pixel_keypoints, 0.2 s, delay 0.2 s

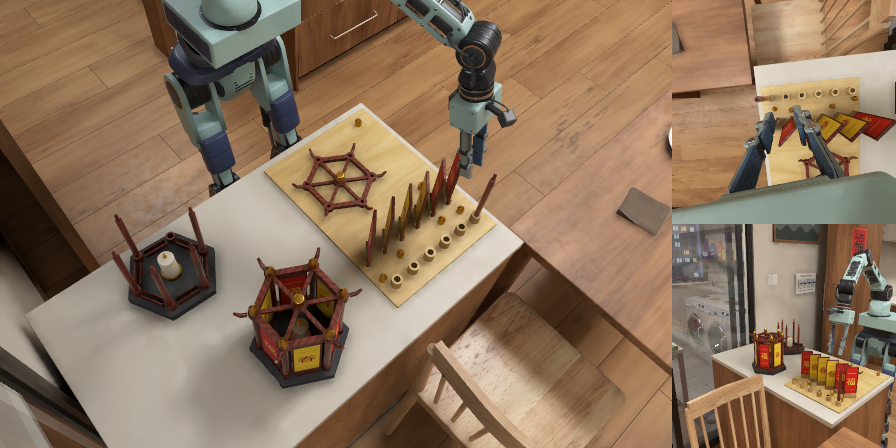R 288 -130 1195, 14 64 75, -63 64 -43, 34. Base. Camera 1190, 4 -52 -85

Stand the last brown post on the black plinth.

R665344517667396517655419516 B500500500
